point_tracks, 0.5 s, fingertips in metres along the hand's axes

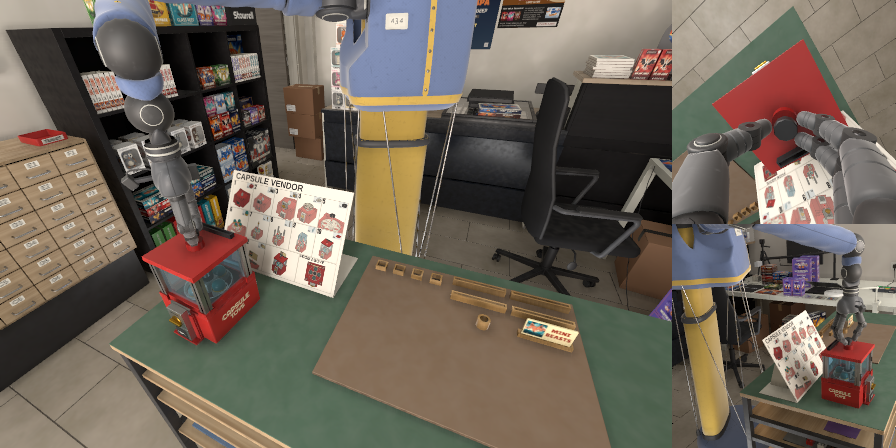R -331 16 695, 1 83 56, -43 -50 75, 31, tips 0 -28 176, 15 26 178, -15 26 178. Base. Camera 650, -2 -84 -55
0: (173.7, 182.2, 0.628)
1: (190.8, 235.8, 0.676)
2: (189.1, 224.2, 0.714)
3 thumb: (0.000, -0.028, 0.176)
4 index: (0.015, 0.026, 0.178)
5 middle: (-0.015, 0.026, 0.178)
base: (0.000, 0.000, 0.000)

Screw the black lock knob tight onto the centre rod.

0: (175.3, 181.4, 0.632)
1: (201.4, 230.2, 0.694)
2: (180.8, 228.5, 0.701)
